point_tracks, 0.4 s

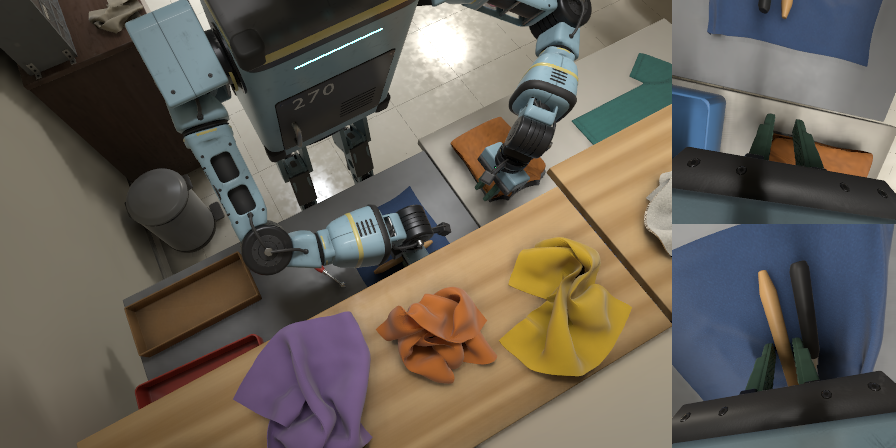R 174 83 1066, 6 38 92, 46 81 -36, 24. L 369 -83 1031, -12 46 88, -46 -81 36, 25. Base. Camera 1045, -6 -37 -93
0: (407.5, 239.2, 0.955)
1: (398.2, 248.1, 1.073)
2: (407.2, 262.4, 1.058)
10: (507.0, 161.5, 0.925)
11: (478.2, 182.8, 1.039)
12: (488.7, 196.9, 1.023)
base: (0.000, 0.000, 0.000)

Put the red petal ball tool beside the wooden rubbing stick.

0: (405.8, 234.8, 0.923)
1: (396.9, 244.2, 1.042)
2: (405.1, 259.4, 1.026)
